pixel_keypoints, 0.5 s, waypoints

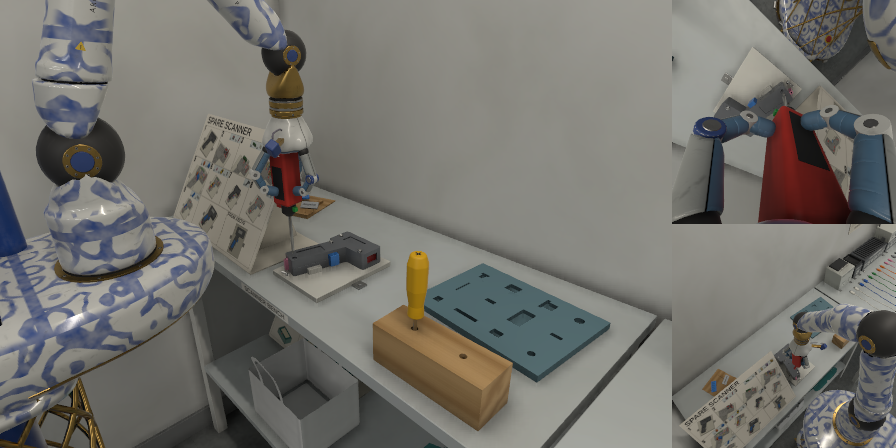R -87 -60 891, 0 89 45, -77 -29 57, 36, tips 0 -19 131, 27 13 132, -27 13 133. Base. Camera 1303, -5 -91 -42

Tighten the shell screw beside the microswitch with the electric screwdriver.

R463355516472450520457443510t500507496i466493475m534493475 B500500500
